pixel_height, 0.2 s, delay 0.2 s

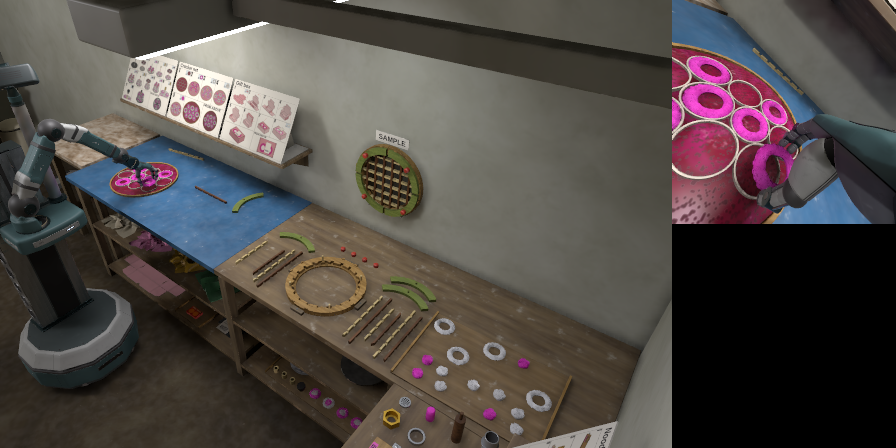R -1017 1335 2234, 0 100 0, 58 0 81, 66, tips 15 6 125, 24 87 125, 6 88 125. Base. Camera 1393, -1 59 81, 100 1 0

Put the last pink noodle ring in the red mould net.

R146181049500498500485t500510500i499495500m500495499 B500500500
